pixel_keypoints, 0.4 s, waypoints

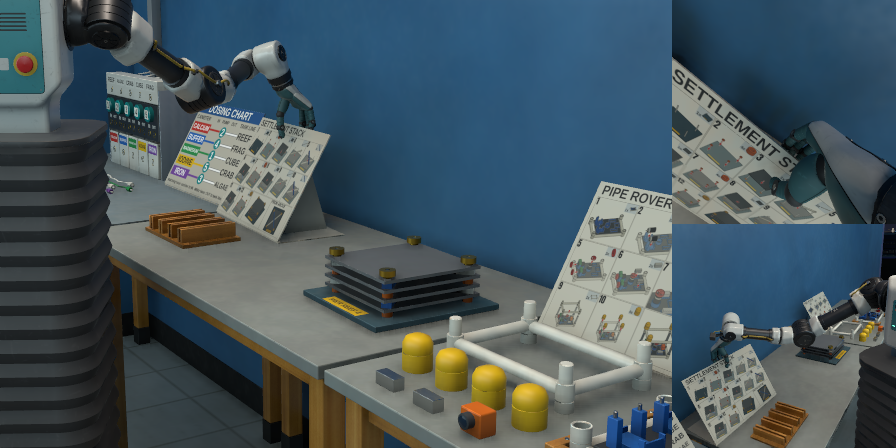R -122 -242 2741, -16 98 14, 83 5 56, 34, tips 15 22 124, 21 71 125, 4 72 125, -12 72 122, -28 74 109. Base. Camera 615, 0 -98 -22

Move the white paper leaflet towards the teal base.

R461299500446363501461366499t500504500i500495500m500495500r500495500l500495500 B500500500
